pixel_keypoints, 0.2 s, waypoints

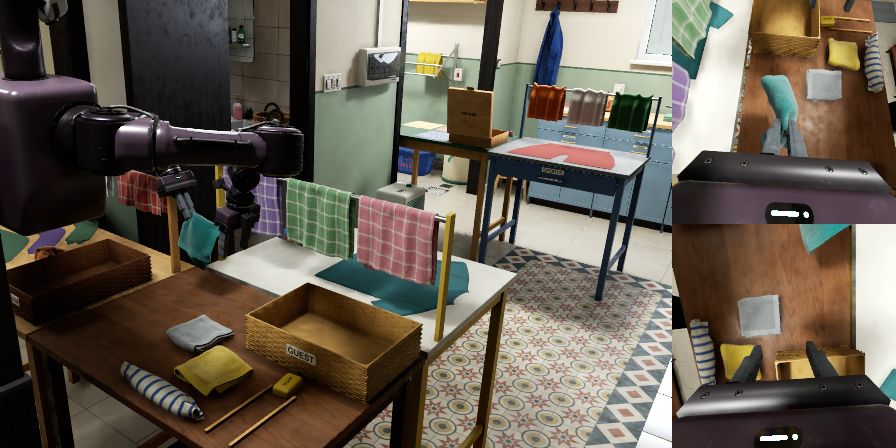R -260 61 1524, -19 87 46, 61 -26 75, 62. L -422 -29 1728, 43 90 -4, -61 25 -75, 9. Base. Camera 839, 3 -94 -34

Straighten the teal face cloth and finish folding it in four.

R401469520384537519408523519 L337436506351492508357490504 B500500500
